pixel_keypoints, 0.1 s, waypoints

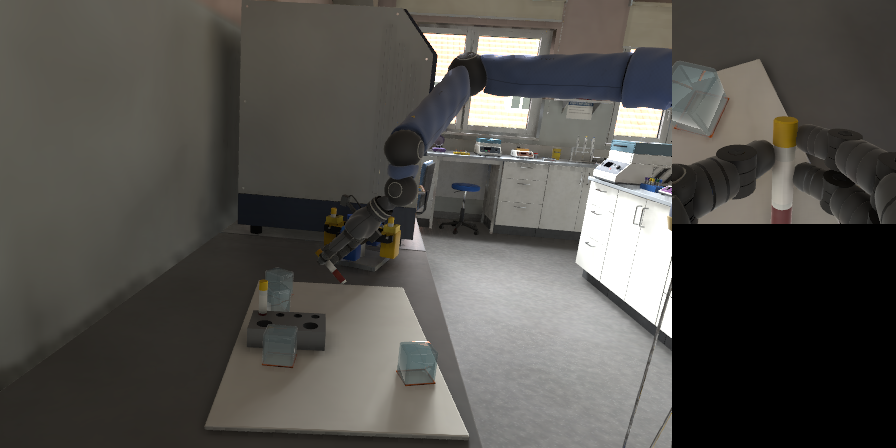R -23 84 1214, -66 62 42, 41 -17 90, 12, tips 0 -17 176, 15 17 178, -15 17 178. Base. Camera 463, 7 -97 -24

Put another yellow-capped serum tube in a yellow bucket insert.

R524508495489547502492545493t500507497i500494498m500495498 B499500500
